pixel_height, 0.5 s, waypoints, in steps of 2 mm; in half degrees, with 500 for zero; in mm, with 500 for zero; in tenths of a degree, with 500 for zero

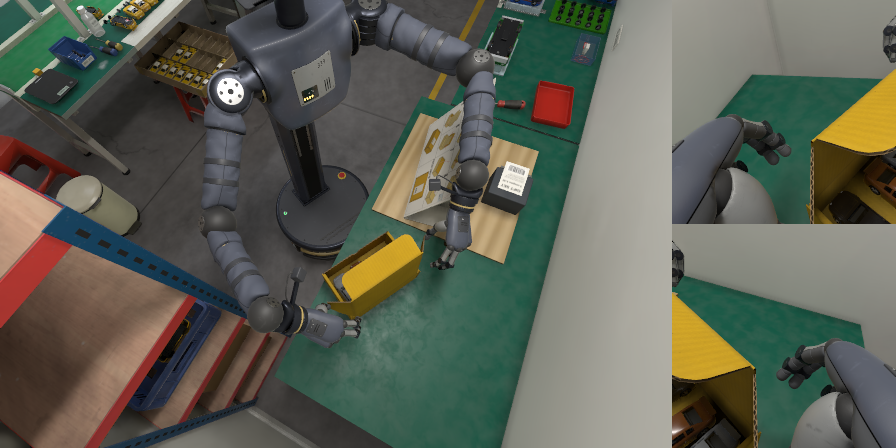R -34 823 119, 28 90 33, 85 -7 -53, 67, tips 11 5 124, 24 87 126, 6 87 125, -10 41 65, -22 39 59. L 209 823 284, -42 90 -14, -17 7 98, 67, tips 12 -5 124, 24 -86 125, 6 -87 125, -10 -40 66, -22 -39 59. Base. Camera 1815, -5 91 41, 100 6 0

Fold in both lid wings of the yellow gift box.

R349298496500502497496t509504501i500501500m500500500r500500500l500500500 L415252496496498500494t509494500i500500500m500500500r500500500l501500499 B500500500
